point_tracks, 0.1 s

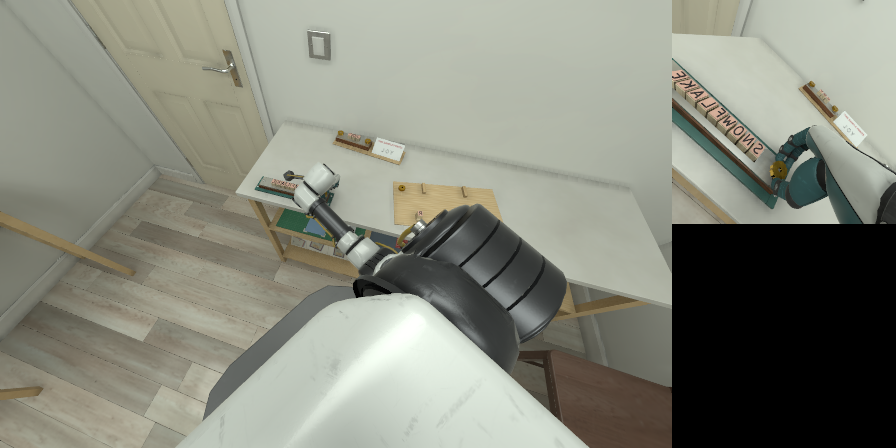R -44 -116 850, -1 52 85, 15 -84 52, 20, tips 15 30 124, 24 66 126, 6 64 125, -10 42 57, -22 42 51. Base. Head -43 58. Camera 708, 0 -52 -85
0: (322.1, 169.4, 0.748)
1: (322.4, 196.5, 0.840)
2: (324.3, 188.4, 0.860)
3: (0.015, 0.030, 0.124)
4: (0.024, 0.066, 0.126)
5: (0.006, 0.064, 0.125)
6: (-0.010, 0.042, 0.057)
7: (-0.022, 0.042, 0.051)
base: (0.000, 0.000, 0.000)
head: (-0.746, 1.018)

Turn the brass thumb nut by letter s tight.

0: (321.6, 169.1, 0.748)
1: (321.0, 194.1, 0.845)
2: (325.4, 190.2, 0.855)
3: (0.018, 0.041, 0.121)
4: (0.022, 0.059, 0.124)
5: (0.006, 0.059, 0.123)
6: (-0.010, 0.044, 0.056)
7: (-0.022, 0.042, 0.050)
